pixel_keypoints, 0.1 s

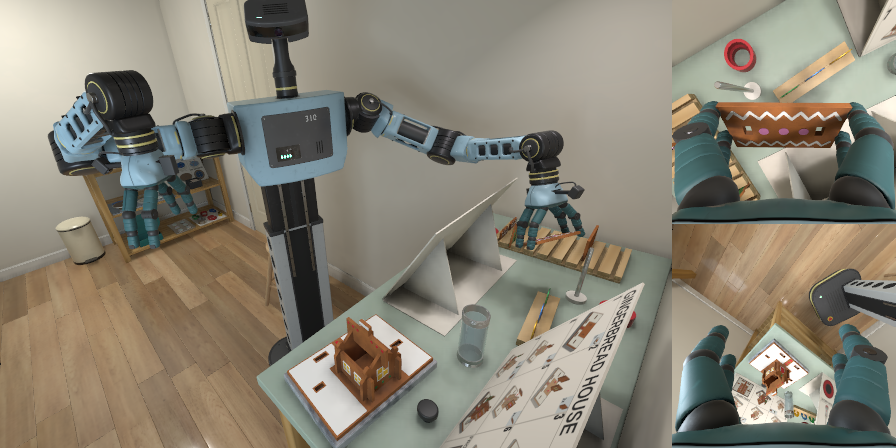R -314 -2 596, 8 89 45, 10 -46 88, 112, tips 19 -66 131, 19 66 131, -19 66 131, -19 -66 131. L 516 34 783, 18 97 14, -96 21 -19, 112, tips 19 71 128, 19 -71 128, -19 -69 129, -19 68 130. Base. Camera 606, -8 -89 -45

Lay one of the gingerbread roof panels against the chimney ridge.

R308402500t500500500i500500500 L691455438672541442718524441t500496501i500508503m500507502r500491503 B500500500
